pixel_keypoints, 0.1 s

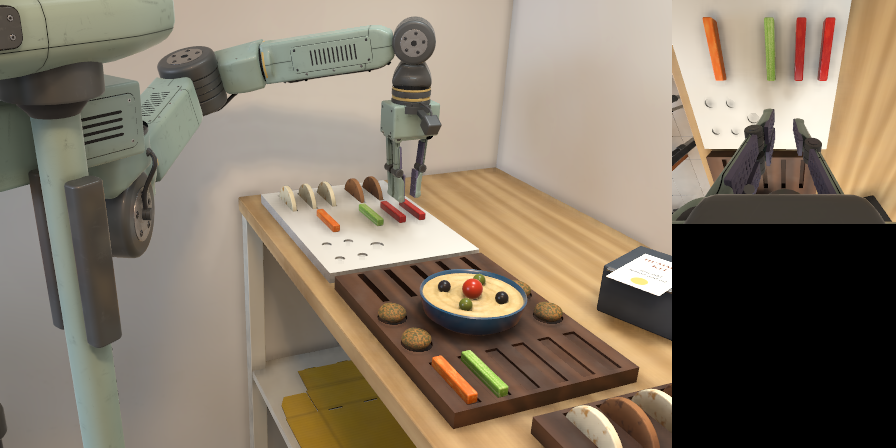R 119 -63 1243, -2 93 37, 93 -12 35, 24. Base. Camera 517, 2 -93 -38

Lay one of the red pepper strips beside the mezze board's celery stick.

R565338543551439542573435542 B500500500
